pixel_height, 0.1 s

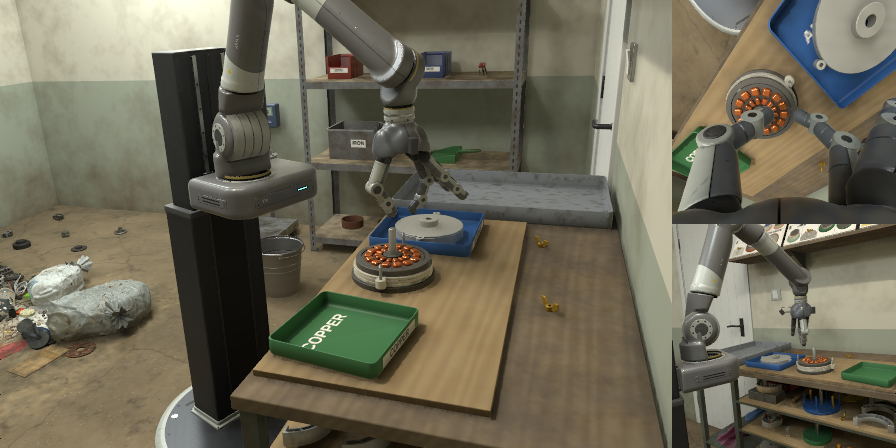R 120 379 1175, 3 100 2, 94 -3 34, 25, tips 0 -26 175, 30 125 157, 0 23 177, -30 123 159. Base. Camera 523, -2 33 94, 100 5 0

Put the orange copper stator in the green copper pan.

R394210145499500500505t500498501i500500500m500503501r500501499 B500500500
